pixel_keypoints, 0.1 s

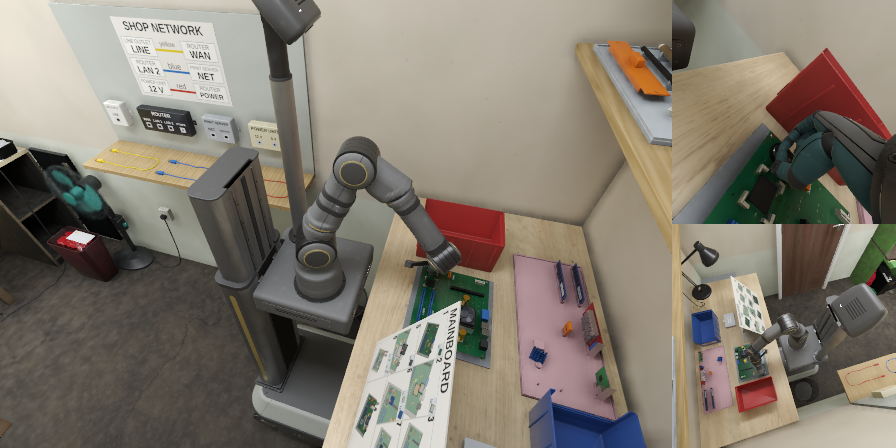R 282 140 1018, 3 72 70, 32 -67 67, 0, tips 15 34 89, 16 42 90, 6 37 54. Base. Camera 839, -3 -72 -69

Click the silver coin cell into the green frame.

R602521486594567487595559487t501508496i502493496m500501499 B500500500
